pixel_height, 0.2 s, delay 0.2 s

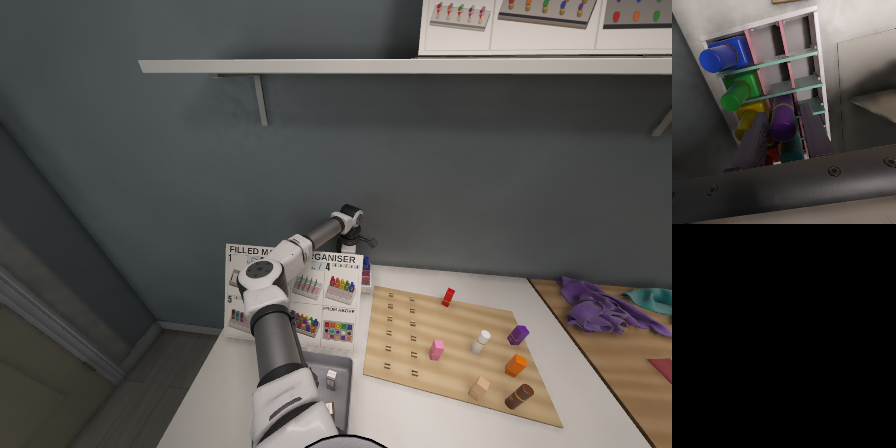R 47 615 609, 0 100 0, -12 0 -99, 34. Base. Camera 708, 0 57 82, 100 0 0

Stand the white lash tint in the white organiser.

R348261109500500500504 B500500500
